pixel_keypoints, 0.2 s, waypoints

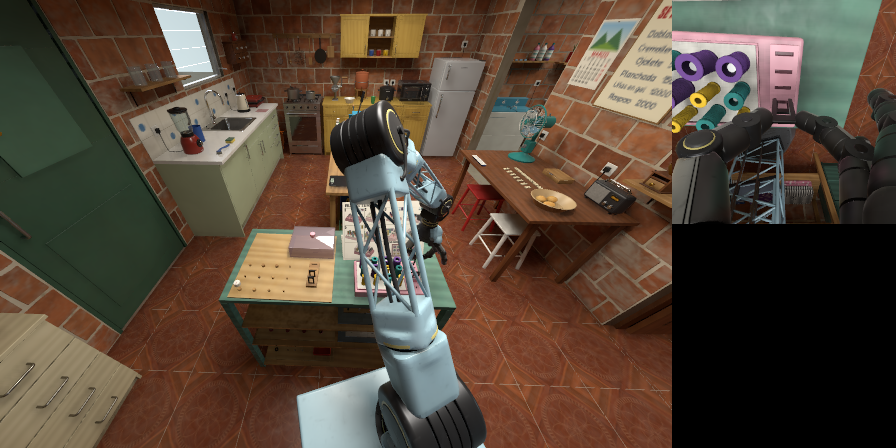R 356 134 957, 3 77 64, 100 0 -5, 22, tips 0 -24 175, 30 95 176, 0 21 177, -30 94 176. Base. Head -15 41. Camera 1766, 0 -76 -65

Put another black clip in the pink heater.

R588517505579546504585546505t500514495i500500500m500478491r500500500 B500500500
